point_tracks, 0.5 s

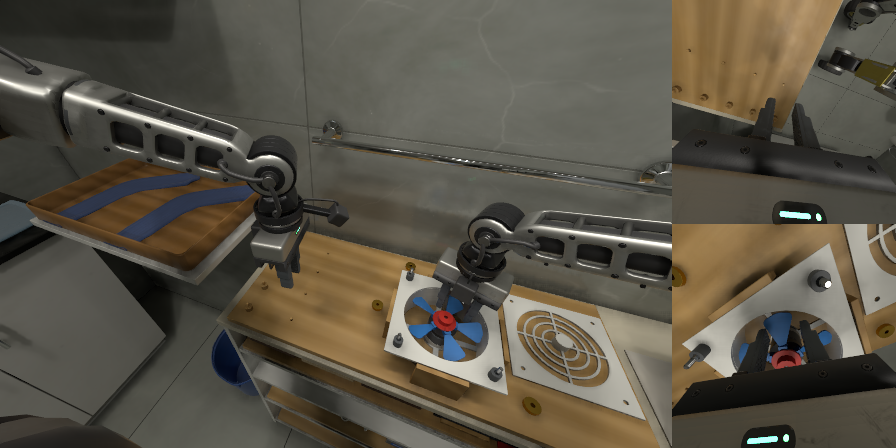R 234 167 507, 0 77 63, 78 40 -48, 42. L -81 88 455, 0 78 63, -23 61 -75, 24. Base. Camera 1327, 0 -77 -63
0: (474.6, 267.0, 0.431)
1: (438.1, 298.8, 0.522)
2: (469.7, 316.4, 0.492)
10: (280.6, 219.9, 0.379)
11: (284.8, 282.7, 0.438)
12: (294.0, 263.7, 0.471)
base: (0.000, 0.000, 0.000)

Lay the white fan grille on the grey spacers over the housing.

0: (487.7, 257.7, 0.411)
1: (447.3, 292.3, 0.502)
2: (480.9, 310.3, 0.472)
